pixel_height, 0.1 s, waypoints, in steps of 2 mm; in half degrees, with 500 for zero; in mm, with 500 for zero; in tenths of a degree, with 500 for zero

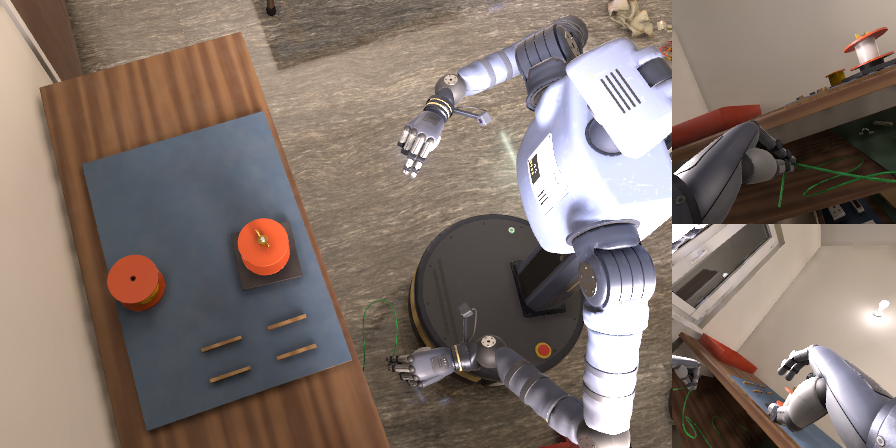R 189 1424 688, -41 53 -74, -26 -85 -46, 43, tips 15 18 124, 24 76 125, 6 75 125, -10 40 66, -21 39 59. L 153 1631 296, -69 72 7, 68 63 37, 0, tips 16 -44 125, 24 -51 126, 7 -48 126, -10 -43 56, -22 -42 51. Base. Camera 2355, 1 93 36, 100 -1 0

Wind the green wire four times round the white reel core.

R413165475501499499501t500499500i500500500m500500499r500500500l500499501 L393360371500500501500t502476490i496513495m498512493r500500500l501501500 B500500500
